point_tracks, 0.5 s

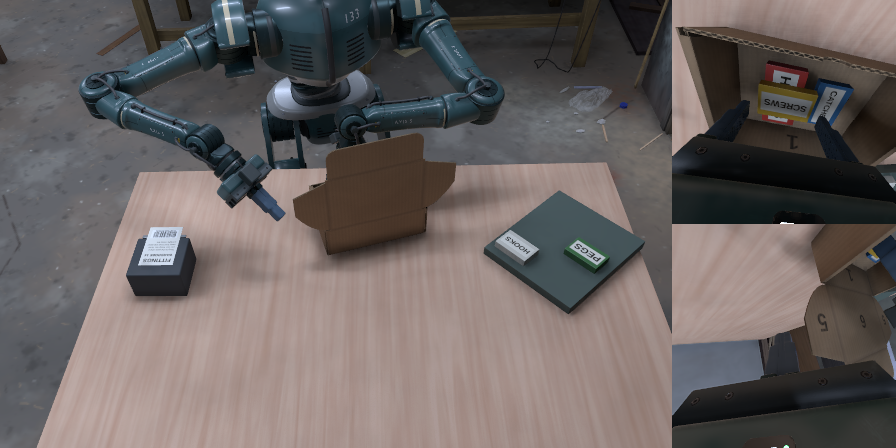R -120 -21 1332, 71 70 5, 58 -62 53, 0. L 45 -49 1494, 6 81 58, 98 -17 13, 92. Base. Camera 1896, -6 -69 -72
0: (235.3, 171.7, 1.326)
1: (273.8, 215.7, 1.326)
2: (279.8, 209.8, 1.337)
10: (351.7, 157.1, 1.425)
11: (377.7, 198.1, 1.501)
12: (330.7, 206.0, 1.487)
base: (0.000, 0.000, 0.000)

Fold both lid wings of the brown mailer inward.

0: (235.2, 171.7, 1.326)
1: (273.7, 215.7, 1.326)
2: (279.8, 209.8, 1.337)
10: (373.1, 137.4, 1.390)
11: (383.9, 182.6, 1.467)
12: (355.2, 183.2, 1.462)
